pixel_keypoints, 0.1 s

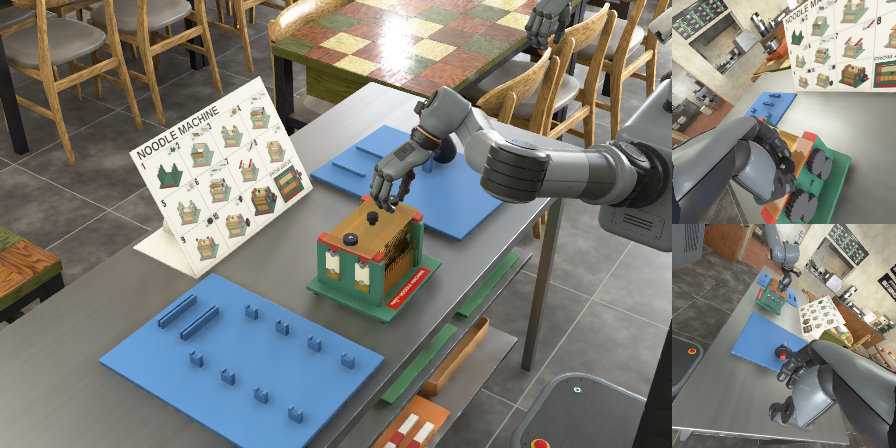R 536 -458 2146, 1 81 59, -82 35 -46, 31, tips 17 23 123, 26 70 125, 6 70 125, -15 70 121. L 119 -55 1787, 1 80 60, 90 -27 34, 21, tips 17 -31 122, 25 -68 124, 6 -68 124, -14 -67 121. Base. Camera 1172, 0 -81 -59

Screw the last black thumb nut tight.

R718158500t500500500i500500500m500500500r500500500 L555388500561459497549462502t503474490i499516495m500508498r500503500
